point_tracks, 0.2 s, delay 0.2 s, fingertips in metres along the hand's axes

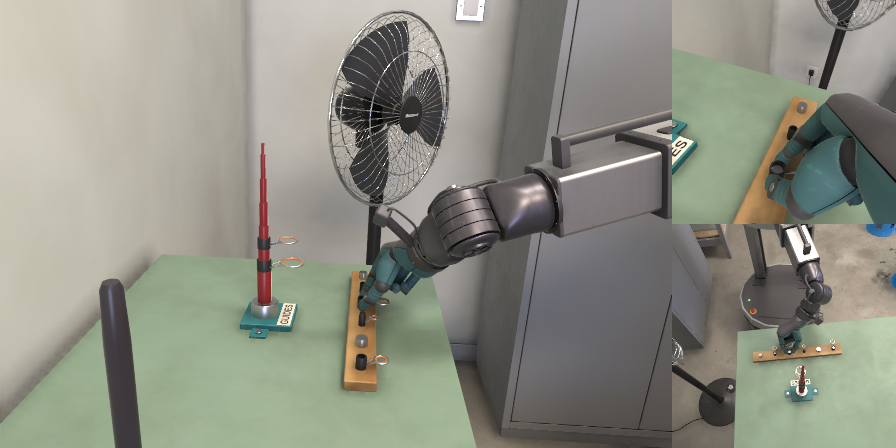R 44 113 836, -53 79 30, 6 -32 95, 0, tips 15 36 122, 16 62 122, 7 32 76, -8 29 69, -17 30 59. Camera 404, 3 -95 -32
0: (409.9, 235.3, 0.801)
1: (364.2, 300.6, 0.827)
2: (364.3, 294.7, 0.846)
3 thumb: (0.015, 0.036, 0.122)
4 index: (0.016, 0.062, 0.122)
5 middle: (0.007, 0.032, 0.076)
6 ring: (-0.008, 0.029, 0.069)
7 little: (-0.017, 0.030, 0.059)

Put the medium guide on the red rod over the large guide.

0: (410.6, 204.9, 0.786)
1: (364.0, 272.4, 0.812)
2: (364.2, 267.0, 0.831)
3 thumb: (0.016, 0.051, 0.116)
4 index: (0.018, 0.048, 0.118)
5 middle: (0.007, 0.032, 0.071)
6 ring: (-0.008, 0.028, 0.065)
7 little: (-0.017, 0.031, 0.057)
